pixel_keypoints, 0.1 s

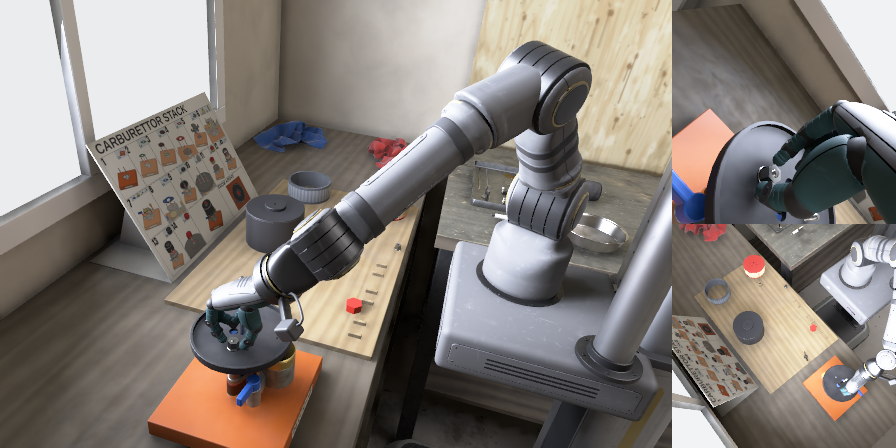R -136 153 644, -12 81 57, -95 -26 18, 9, tips 13 24 104, 13 55 105, 5 36 62. Base. Camera 1430, 9 -87 -49

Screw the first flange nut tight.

R397569500406674501389666500t500504500i500497500m500500500 B500500500
